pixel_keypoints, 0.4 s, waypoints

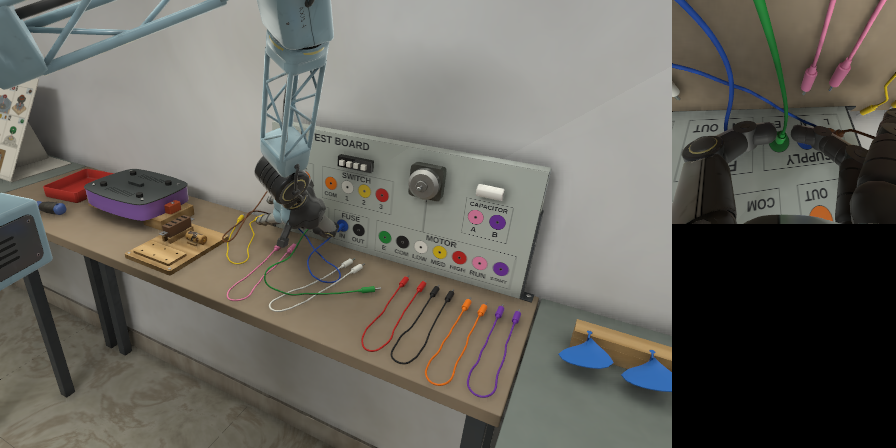R -63 10 1189, 15 37 92, -91 -32 28, 17, tips 0 -21 158, 30 125 157, 0 19 160, -30 125 157. Camera 601, 2 -89 -45

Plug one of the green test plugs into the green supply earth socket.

R463476500478507501469502499t500505500i500500500m500494500r500501499
